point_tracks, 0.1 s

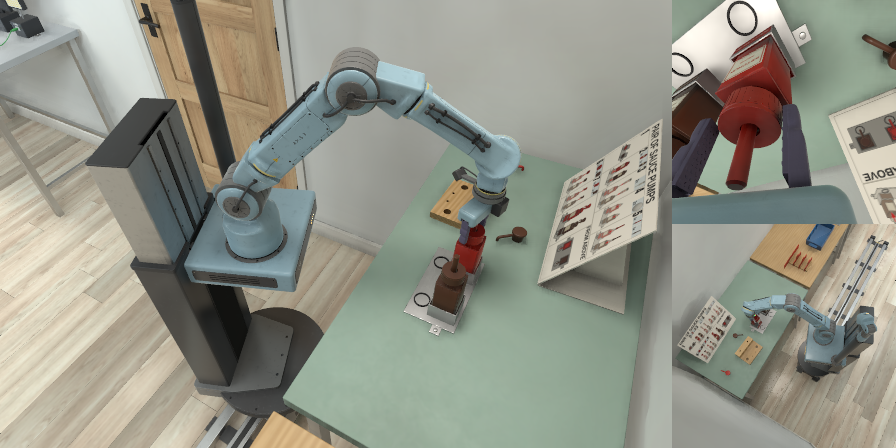R 335 -2 1052, 4 69 72, 73 -52 45, 60. Base. Camera 925, -4 -70 -72
0: (490.0, 183.1, 0.966)
1: (469.3, 231.3, 1.034)
2: (489.5, 213.4, 1.070)
base: (0.000, 0.000, 0.000)

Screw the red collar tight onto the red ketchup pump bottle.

0: (483.7, 181.1, 0.971)
1: (471.5, 232.3, 1.032)
2: (475.8, 208.7, 1.083)
